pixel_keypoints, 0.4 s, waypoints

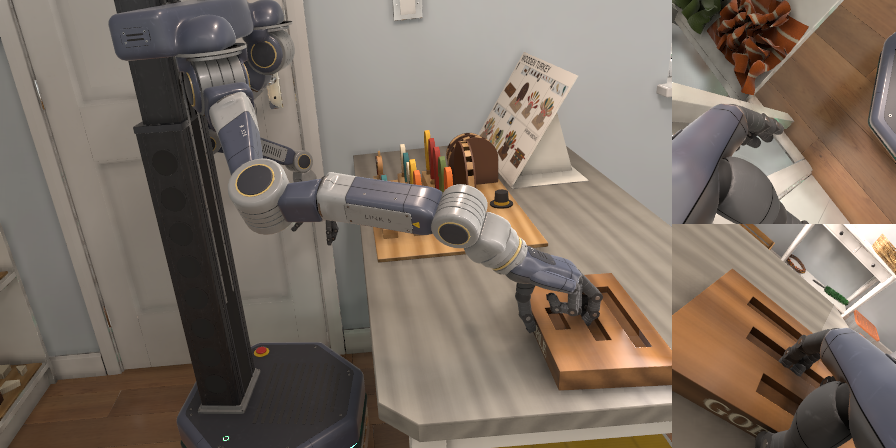R 333 144 893, 25 89 38, 97 -21 -13, 63, tips 15 10 125, 23 88 125, 6 88 125, -10 40 63, -21 39 58. L -73 33 1834, -32 84 43, -94 -35 -2, 96, tips 15 12 123, 21 -106 124, 4 -106 125, -13 -107 122, -28 -104 102. Base. Camera 1310, -11 -91 -40

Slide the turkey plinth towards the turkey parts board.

R663523546652630543694616548t501518498i499485499m501486498r500500495l500501497 L488465500458505500493524500 B500500500
